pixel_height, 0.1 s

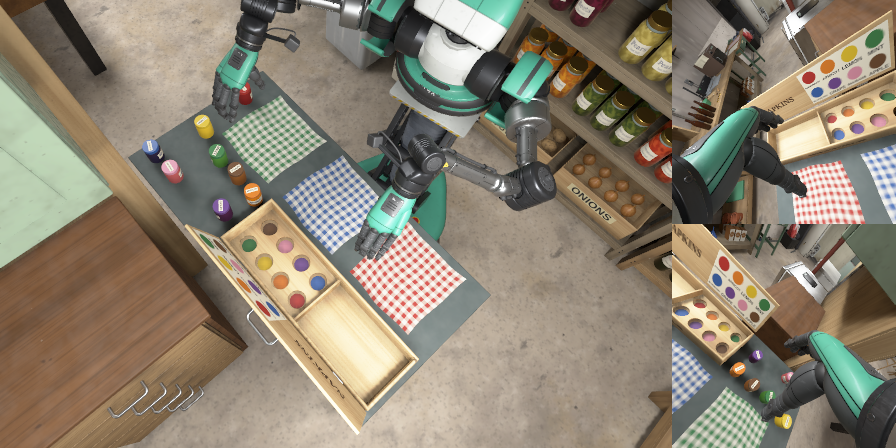R -176 866 662, 0 100 0, -59 0 -81, 96, tips 15 -12 123, 21 106 124, 4 106 125, -13 107 122, -28 104 102. L 129 888 346, 0 100 0, 59 0 81, 96, tips 15 12 123, 21 -106 124, 4 -106 125, -13 -107 122, -28 -104 102. Base. Camera 1264, 4 93 37, 100 -5 0

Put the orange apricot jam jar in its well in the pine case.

R246100399500500500500 L376228377500500500500 B503475500
